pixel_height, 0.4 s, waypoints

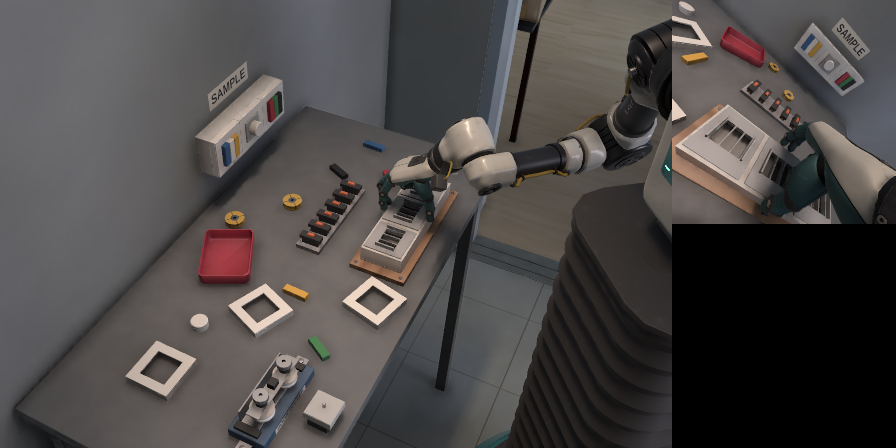R 140 984 1101, 1 100 3, -90 0 44, 79, tips 16 -3 125, 24 91 126, 6 90 125, -10 42 56, -22 41 51. Base. Camera 1042, 0 68 73, 100 0 0

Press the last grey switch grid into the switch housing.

R408204069496502502510t500499500i500508500m500510500r500499507l501498506 B500500500
